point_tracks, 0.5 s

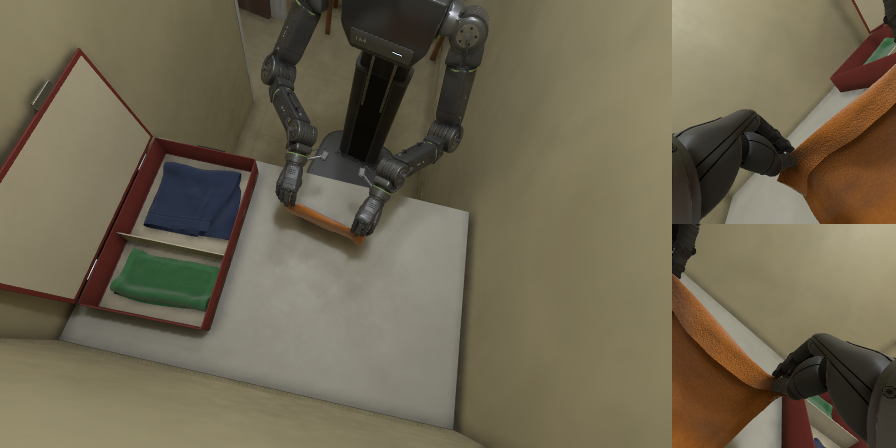R -133 -63 1000, -19 72 67, -15 65 -74, 0, tips 13 32 105, 19 45 106, 2 43 106, -11 38 102, -23 40 92. L 56 19 990, -31 67 67, 38 -56 73, 0, tips 14 -33 105, 18 -45 106, 3 -44 106, -11 -38 102, -23 -40 91. Base. Camera 1097, 10 -35 -93
0: (295.0, 168.5, 0.920)
1: (291.3, 199.8, 1.007)
2: (289.6, 203.8, 0.992)
3: (0.013, 0.032, 0.105)
4: (0.019, 0.045, 0.106)
5: (0.002, 0.043, 0.106)
6: (-0.011, 0.038, 0.102)
7: (-0.023, 0.040, 0.092)
10: (369.2, 200.2, 0.909)
11: (355.1, 227.4, 0.997)
12: (352.8, 231.3, 0.982)
13: (0.014, -0.033, 0.105)
14: (0.018, -0.045, 0.106)
15: (0.003, -0.044, 0.106)
16: (-0.011, -0.038, 0.102)
17: (-0.023, -0.040, 0.091)
base: (0.000, 0.000, 0.000)

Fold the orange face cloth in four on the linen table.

0: (288.3, 187.9, 0.933)
1: (286.0, 215.1, 1.026)
2: (284.3, 219.6, 1.012)
3: (0.018, 0.069, 0.082)
4: (0.015, 0.021, 0.094)
5: (0.005, 0.030, 0.099)
10: (360.7, 219.3, 0.922)
11: (348.6, 242.4, 1.016)
12: (346.1, 246.7, 1.002)
13: (0.018, -0.068, 0.083)
14: (0.015, -0.020, 0.094)
15: (0.004, -0.032, 0.099)
